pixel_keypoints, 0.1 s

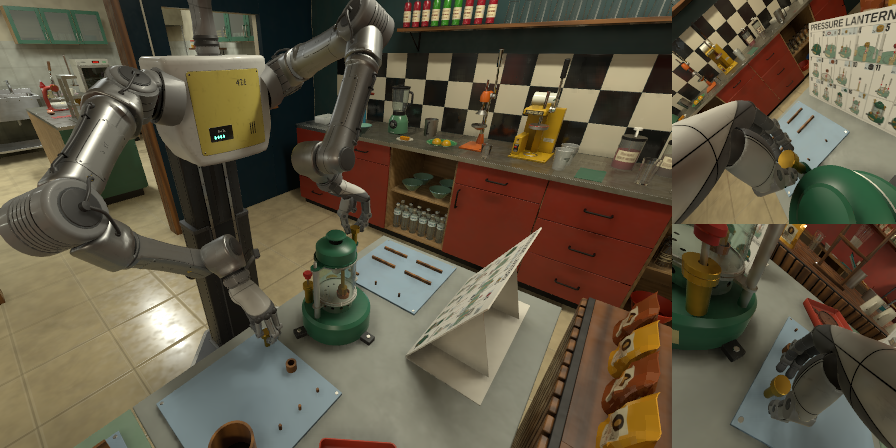R -184 278 825, 0 88 48, 75 32 -58, 39, tips 14 23 134, 26 78 135, 7 78 135, -11 43 71. L 48 9 852, 1 87 49, -84 27 -48, 18, tips 16 -33 134, 25 -69 135, 6 -66 134, -11 -46 60. Base. Camera 700, 0 -88 -48

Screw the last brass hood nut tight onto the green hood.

R423605499423650497435665502t501506500i500495500m500496500r500500500 L519442500514506504520502496t500493498i499504499m500501499r500500500 B500500500
